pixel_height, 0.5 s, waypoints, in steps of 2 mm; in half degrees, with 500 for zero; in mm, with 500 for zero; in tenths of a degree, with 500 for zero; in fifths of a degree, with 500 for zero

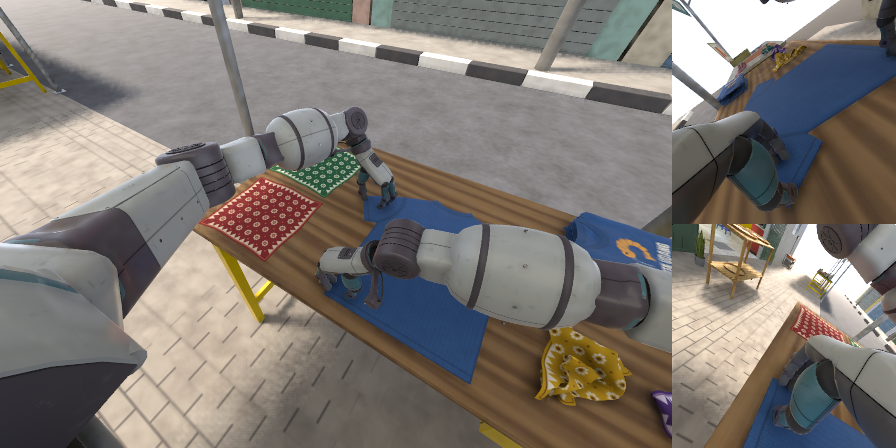R 7 597 325, 0 100 0, -84 0 54, 34, tips 21 30 153, 30 85 154, 6 85 155. L 123 596 650, 0 100 1, -83 0 56, 40, tips 22 -28 153, 30 -88 155, 6 -88 154. Base. Head 30 48. Camera 1418, 0 74 67, 100 0 0

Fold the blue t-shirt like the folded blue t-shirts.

R339288409500500500480t501517497i500491498m500494499 L373200409500500500477t501480495i500513497m500507498 B500500500
